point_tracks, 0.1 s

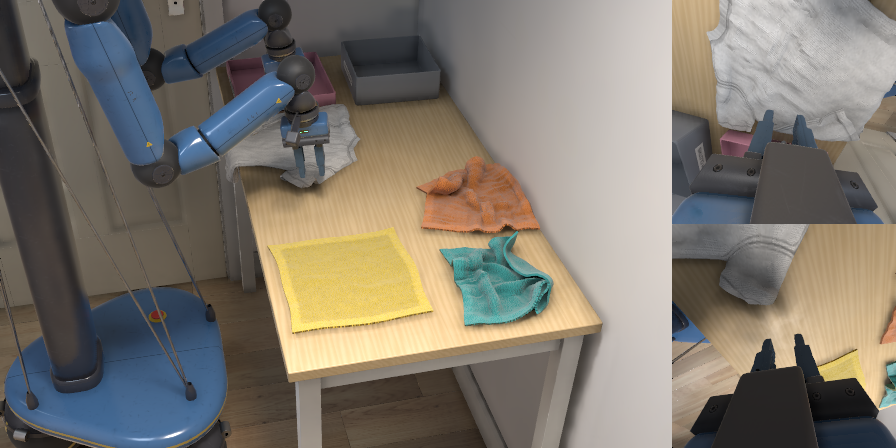R -51 -116 1844, 12 79 60, 99 -9 -8, 30. L -107 -293 2084, 13 78 61, -97 23 -9, 30. Base. Camera 1093, 0 -80 -60
0: (302.7, 119.0, 1.771)
1: (299.2, 169.1, 1.846)
2: (322.8, 166.8, 1.842)
10: (281.6, 54.7, 2.011)
11: (279.6, 102.3, 2.082)
12: (300.2, 97.7, 2.086)
base: (0.000, 0.000, 0.000)

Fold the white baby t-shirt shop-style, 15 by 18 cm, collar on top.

0: (307.5, 114.1, 1.792)
1: (303.2, 162.8, 1.869)
2: (326.3, 162.5, 1.860)
10: (292.3, 54.7, 2.013)
11: (289.0, 102.1, 2.084)
12: (309.7, 97.9, 2.089)
